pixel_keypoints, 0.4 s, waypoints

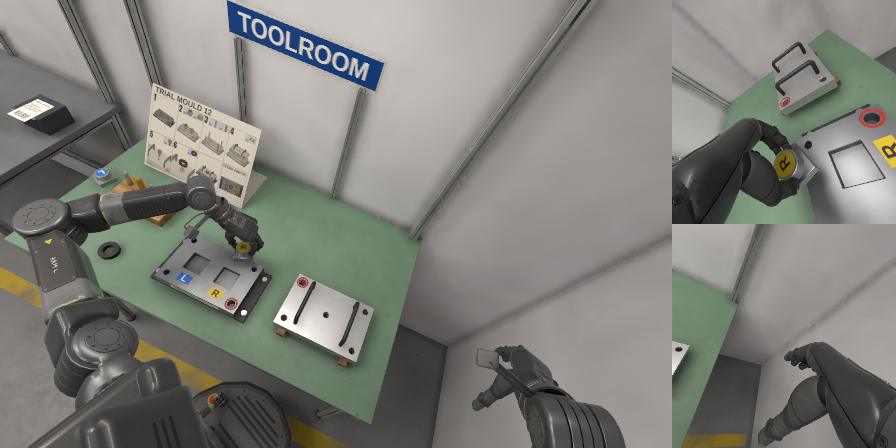R 287 283 551, -19 57 80, 66 -52 53, 96, tips 15 -12 123, 21 106 124, 4 106 125, -13 107 122, -28 104 102. L -277 71 898, -19 56 80, -96 -27 -4, 37, tips 15 -20 124, 24 -71 126, 6 -72 125, -10 -42 56, -22 -42 51. Base. Camera 927, 19 -57 -80

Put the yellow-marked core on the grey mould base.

R700709498640768499664693499 L384534453385558464395572451t503470490i498518495m500513495r500501500l500500500 B500500500
